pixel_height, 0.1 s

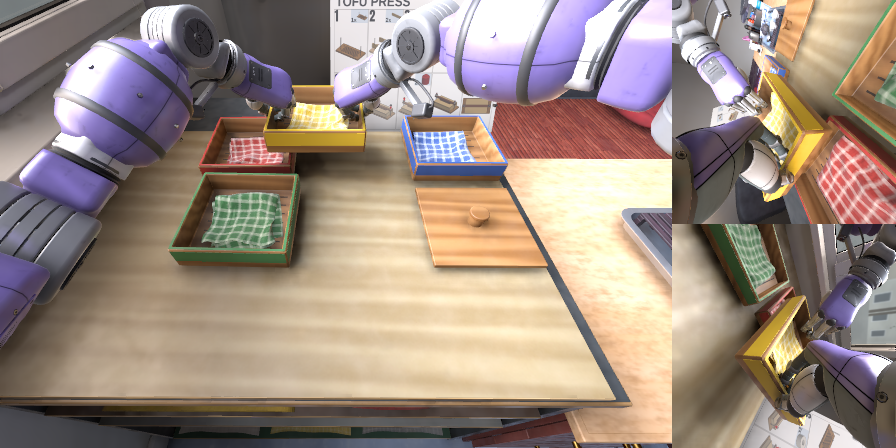R 48 302 543, 18 75 63, -98 14 11, 2, tips 13 38 124, 23 55 125, 4 55 124, -10 43 56. L -127 302 543, -17 75 64, -99 -13 -11, 2, tips 15 -39 124, 24 -56 125, 4 -56 124, -10 -43 56. Base. Head 0 50. Camera 435, 0 77 64, 100 0 0

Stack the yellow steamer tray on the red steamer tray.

R347112133500500500498t503535483i498487494m501488494r500500500 L259111134500500500498t505468484i497516493m501513494r500500500 E500500
